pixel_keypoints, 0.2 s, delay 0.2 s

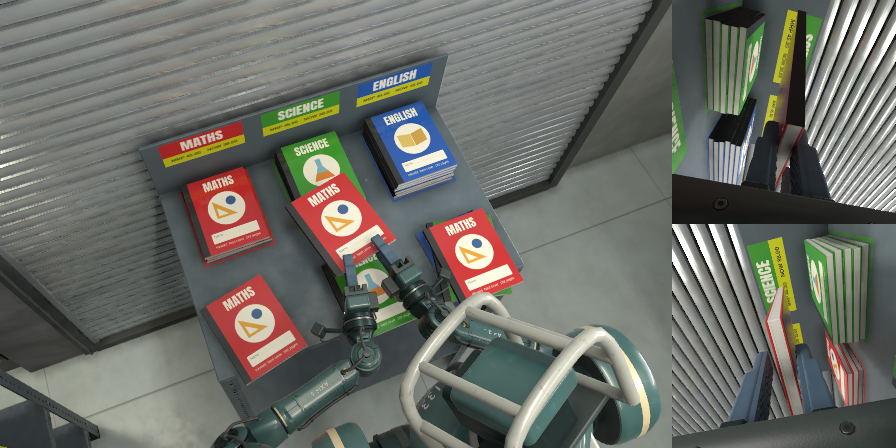R 87 43 1421, -55 -75 36, -2 44 90, 22. L 25 80 1405, -16 -89 43, 2 -44 -90, 12. Base. Camera 2302, 2 -45 -90

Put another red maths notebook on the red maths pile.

R583611493550531479547557507 L517629503507545506507551498 B500500500
